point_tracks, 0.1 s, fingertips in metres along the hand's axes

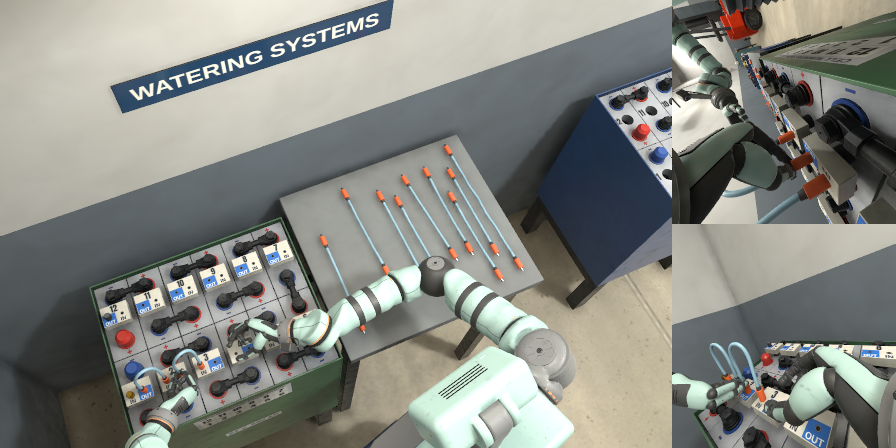R -223 280 1451, -70 69 15, -62 -70 35, 14, tips 13 21 104, 12 58 105, 6 36 62. L -355 339 1465, -38 -52 76, -91 37 -20, 0, tips 11 -35 103, 13 -50 106, 6 -38 53. Base. Camera 2394, 2 -44 -90
0: (271.9, 313.0, 1.432)
1: (239.0, 355.2, 1.445)
2: (230.4, 343.5, 1.456)
3 thumb: (0.013, 0.021, 0.104)
4 index: (0.012, 0.058, 0.105)
5 middle: (0.006, 0.036, 0.062)
10: (188.0, 413.9, 1.373)
11: (172.5, 376.0, 1.463)
12: (181.0, 372.2, 1.467)
13 thumb: (0.011, -0.035, 0.103)
14 index: (0.013, -0.050, 0.106)
15 middle: (0.006, -0.038, 0.053)
base: (0.000, 0.000, 0.000)

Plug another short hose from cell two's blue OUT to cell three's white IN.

0: (271.1, 312.7, 1.434)
1: (238.3, 354.9, 1.446)
2: (229.7, 343.2, 1.458)
4 index: (0.013, 0.059, 0.105)
5 middle: (0.005, 0.037, 0.061)
10: (187.7, 413.5, 1.374)
11: (172.2, 376.1, 1.465)
12: (180.7, 372.4, 1.469)
13 thumb: (0.020, -0.075, 0.073)
14 index: (0.024, -0.006, 0.072)
